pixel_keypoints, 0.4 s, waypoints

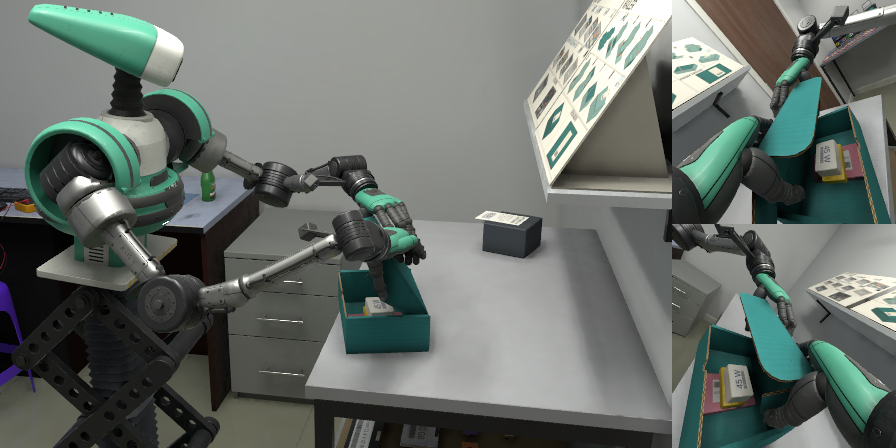R 103 94 1367, 23 75 63, 43 -65 62, 78, tips 15 1 124, 21 96 125, 4 93 125, -12 94 122, -28 95 107. L 96 51 1487, 21 97 -10, -42 18 89, 80, tips 15 -1 124, 20 -97 125, 4 -94 126, -12 -94 122, -28 -95 107. Base. Camera 636, -1 -95 -30

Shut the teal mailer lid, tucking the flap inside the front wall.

R541513504543613504562560502t501501501i501496500m500500500r500500500l500501500 L533460503536552498556543507t500500500i502509501m500500500r500500500l500500500 B500500500
